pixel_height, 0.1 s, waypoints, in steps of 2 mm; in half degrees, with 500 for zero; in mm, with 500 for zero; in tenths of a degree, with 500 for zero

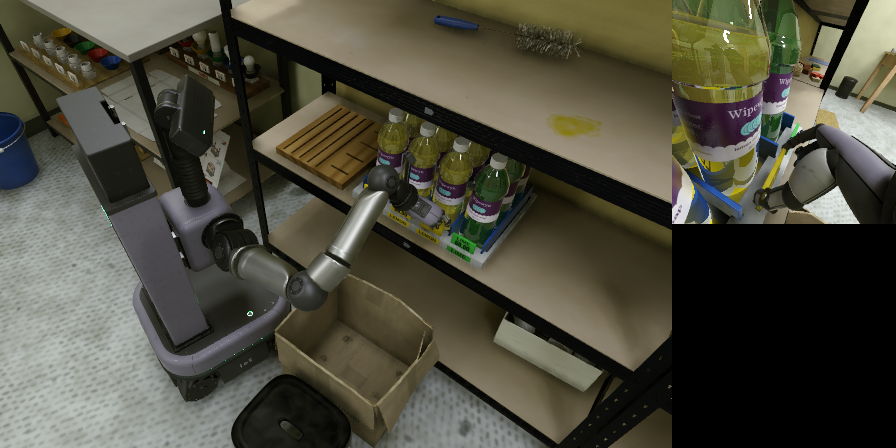R 239 846 796, 32 83 46, 76 6 -64, 39, tips 12 4 104, 13 74 105, 5 38 54, -8 36 48. Base. Camera 1521, 0 74 67, 100 0 0

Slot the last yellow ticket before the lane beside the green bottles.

R432217334497500496486t501508500i501492500m500500500r500500500 B500500499
